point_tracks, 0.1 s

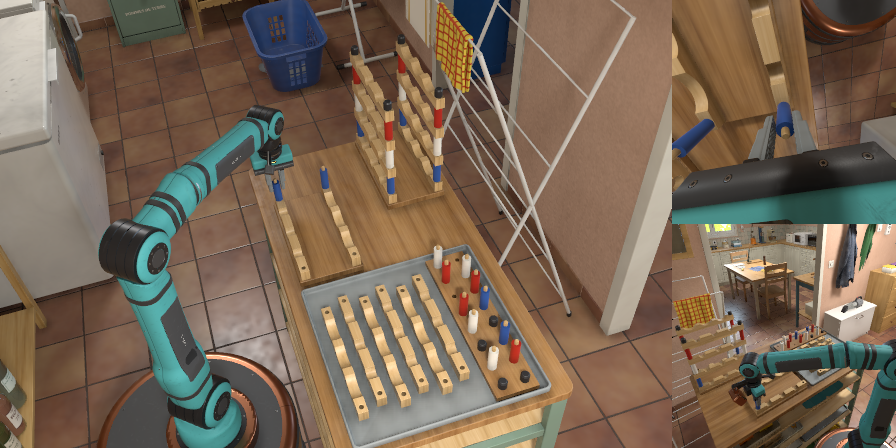R -169 -109 2029, 8 70 71, -96 26 -14, 24. Base. Camera 2300, -8 -70 -71
0: (269.4, 152.2, 1.944)
1: (283.0, 182.7, 2.033)
2: (268.1, 186.5, 2.026)
base: (0.000, 0.000, 0.000)

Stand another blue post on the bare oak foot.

0: (269.0, 149.2, 1.938)
1: (285.7, 179.2, 2.028)
2: (264.6, 184.6, 2.019)
